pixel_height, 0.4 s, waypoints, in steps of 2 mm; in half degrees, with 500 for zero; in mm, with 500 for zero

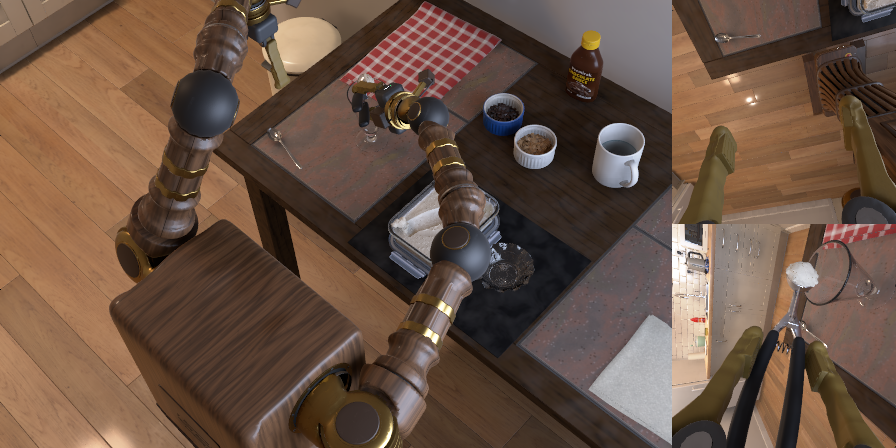R -52 1272 1225, -53 48 70, 30 88 -37, 42. L -234 1110 1171, -2 100 -2, 71 0 -71, 100. Camera 2277, -7 80 59, 100 9 0

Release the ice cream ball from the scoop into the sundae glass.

R367098501492516529496 L259064584500500500500
